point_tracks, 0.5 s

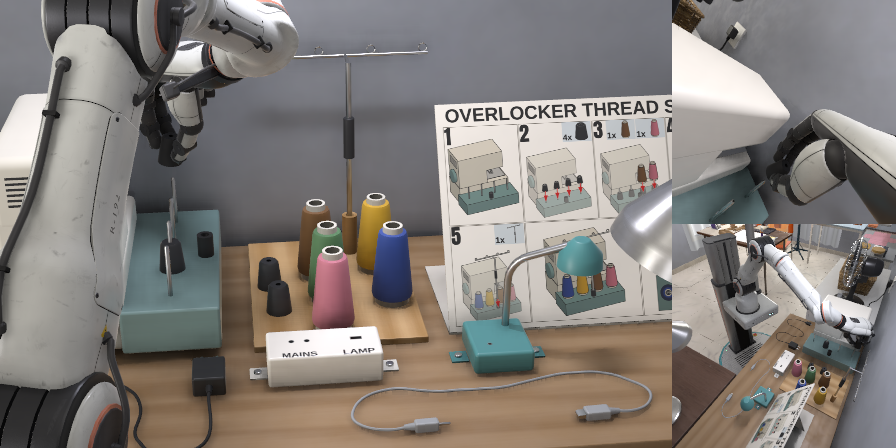R -232 -116 1568, -14 71 69, -64 -59 49, 19, tips 22 44 176, 33 84 178, 8 86 178, -14 61 79, -31 59 72. Base. Camera 746, -1 -90 -43
0: (172.6, 71.0, 1.485)
1: (177.1, 148.1, 1.558)
2: (161.0, 132.4, 1.577)
3: (0.022, 0.044, 0.176)
4: (0.033, 0.084, 0.178)
5: (0.008, 0.086, 0.178)
6: (-0.014, 0.061, 0.079)
7: (-0.031, 0.059, 0.072)
base: (0.000, 0.000, 0.000)

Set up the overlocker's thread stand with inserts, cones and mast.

0: (163.1, 78.4, 1.497)
1: (173.9, 155.2, 1.567)
2: (164.6, 146.8, 1.582)
3: (0.022, 0.058, 0.172)
4: (0.032, 0.079, 0.176)
5: (0.008, 0.077, 0.174)
6: (-0.015, 0.061, 0.079)
7: (-0.030, 0.059, 0.072)
